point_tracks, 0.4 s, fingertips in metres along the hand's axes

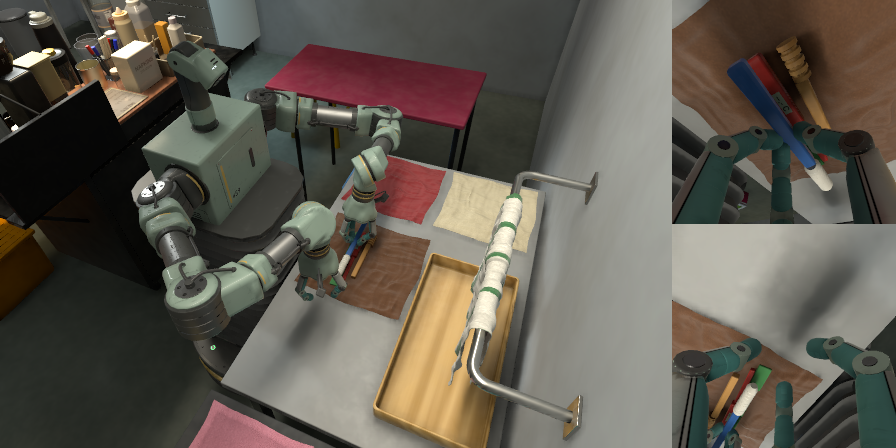R -36 158 1065, 4 68 73, -91 -27 31, 49, tips 0 -33 147, 28 16 147, -28 17 147. L 50 42 1234, -13 76 63, 92 33 -21, 8, tips 0 18 146, 6 -7 143, -6 -7 143. Base. Camera 1769, -4 -68 -73
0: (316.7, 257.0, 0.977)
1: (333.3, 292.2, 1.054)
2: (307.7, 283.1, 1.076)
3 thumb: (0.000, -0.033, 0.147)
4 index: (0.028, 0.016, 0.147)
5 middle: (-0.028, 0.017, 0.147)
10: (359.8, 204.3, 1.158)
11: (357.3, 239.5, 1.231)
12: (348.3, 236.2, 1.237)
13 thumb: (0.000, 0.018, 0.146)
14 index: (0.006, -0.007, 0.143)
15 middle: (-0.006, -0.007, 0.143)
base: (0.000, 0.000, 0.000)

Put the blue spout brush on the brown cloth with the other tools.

0: (316.7, 256.9, 0.977)
1: (333.3, 292.1, 1.055)
2: (307.6, 283.0, 1.076)
5 middle: (-0.029, 0.017, 0.147)
10: (357.9, 207.9, 1.167)
11: (354.3, 242.2, 1.240)
12: (347.8, 239.8, 1.245)
13 thumb: (0.000, 0.001, 0.138)
14 index: (-0.006, 0.004, 0.134)
15 middle: (0.006, 0.004, 0.134)
